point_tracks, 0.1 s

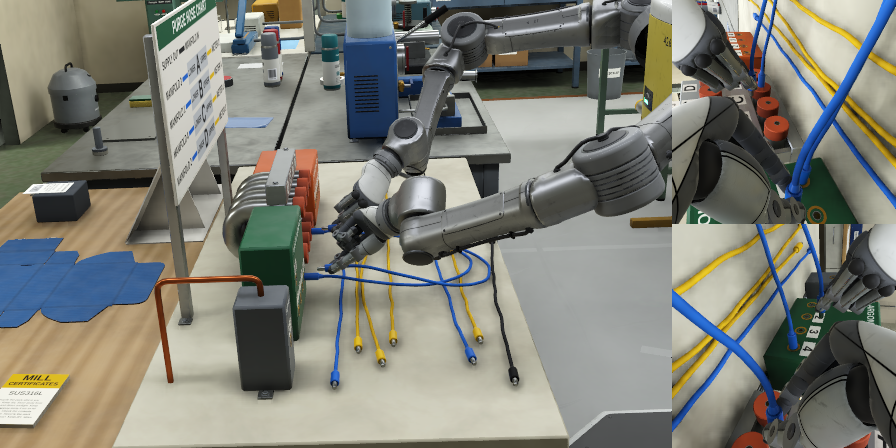R 3 3 1711, -72 59 35, -9 42 -90, 1, tips 16 38 135, 17 62 135, 7 49 68, -11 47 60. L -1 73 1529, -73 65 20, 3 33 -94, 2, tips 16 -36 135, 18 -59 136, 7 -49 68, -11 -46 60. Base. Camera 724, -5 -93 -37
0: (380.2, 188.6, 1.669)
1: (337.1, 222.1, 1.720)
2: (336.2, 226.4, 1.701)
3: (0.016, 0.038, 0.135)
4: (0.017, 0.062, 0.135)
5: (0.007, 0.049, 0.068)
6: (-0.011, 0.047, 0.060)
10: (383.6, 220.2, 1.504)
11: (334.8, 265.0, 1.518)
12: (334.4, 260.5, 1.539)
13: (0.016, -0.036, 0.135)
14: (0.018, -0.059, 0.136)
15: (0.007, -0.049, 0.068)
16: (-0.011, -0.046, 0.060)
base: (0.000, 0.000, 0.000)

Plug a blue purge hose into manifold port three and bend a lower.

0: (377.0, 194.3, 1.643)
1: (332.7, 229.0, 1.690)
2: (332.2, 233.2, 1.672)
3: (0.020, 0.070, 0.121)
4: (0.023, 0.032, 0.120)
5: (0.007, 0.048, 0.068)
10: (379.5, 222.4, 1.500)
11: (330.3, 266.2, 1.518)
12: (330.5, 262.0, 1.537)
13: (0.019, -0.069, 0.121)
14: (0.023, -0.028, 0.120)
16: (-0.011, -0.045, 0.061)
